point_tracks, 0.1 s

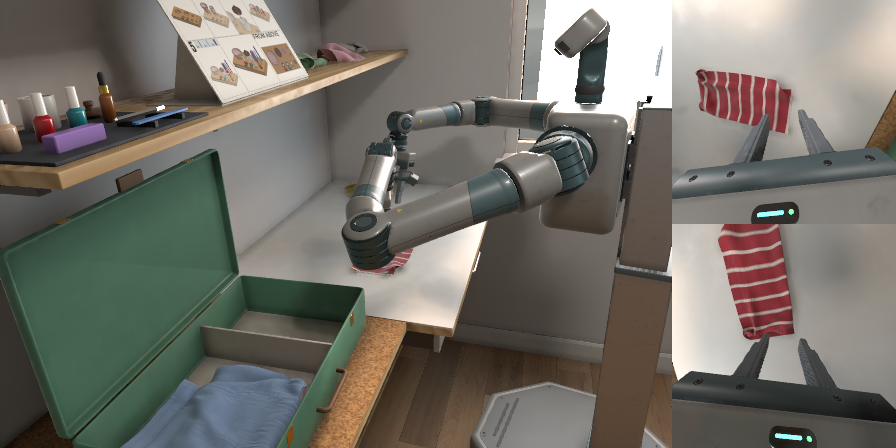R 187 -90 1791, -10 96 25, -78 -23 58, 53. L 134 34 1499, 6 81 58, -6 58 -81, 52. Base. Camera 738, -7 -92 -38
0: (393.7, 162.6, 1.762)
1: (398.2, 199.2, 1.770)
2: (380.4, 194.9, 1.813)
10: (380.8, 199.8, 1.430)
11: (381.3, 242.2, 1.470)
12: (381.0, 227.3, 1.528)
base: (0.000, 0.000, 0.000)

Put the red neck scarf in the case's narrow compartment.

0: (386.5, 161.5, 1.755)
1: (392.6, 198.0, 1.758)
2: (376.5, 194.6, 1.809)
10: (379.3, 194.0, 1.453)
11: (379.2, 236.9, 1.486)
12: (383.4, 222.8, 1.547)
